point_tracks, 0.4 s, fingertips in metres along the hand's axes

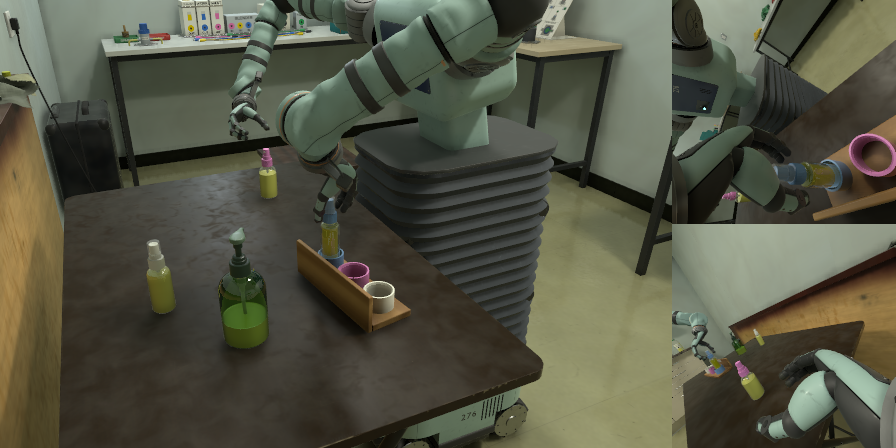R -201 -233 1369, 66 60 -44, -72 35 -60, 51, tips 13 7 104, 18 71 105, 3 71 106. L -8 -22 894, -23 79 57, -59 35 -73, 45, tips 12 -11 104, 20 -68 106, 6 -69 106. Base. Camera 1235, -1 -90 -44
0: (226.4, 105.1, 1.422)
1: (265.6, 126.0, 1.390)
2: (242.5, 133.1, 1.347)
3 thumb: (0.013, 0.007, 0.104)
4 index: (0.018, 0.071, 0.105)
5 middle: (0.003, 0.071, 0.106)
10: (347.7, 144.9, 0.826)
11: (317.5, 216.0, 0.871)
12: (341.5, 202.7, 0.918)
13 thumb: (0.012, -0.011, 0.104)
14 index: (0.020, -0.068, 0.106)
15 middle: (0.006, -0.069, 0.106)
base: (0.000, 0.000, 0.000)

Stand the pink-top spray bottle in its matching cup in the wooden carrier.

0: (226.5, 105.1, 1.422)
1: (265.7, 125.9, 1.390)
2: (242.5, 133.1, 1.347)
4 index: (0.018, 0.072, 0.105)
10: (339.5, 112.7, 0.841)
11: (309.8, 184.2, 0.884)
12: (333.1, 172.6, 0.933)
13 thumb: (0.012, -0.010, 0.104)
15 middle: (0.005, -0.068, 0.106)
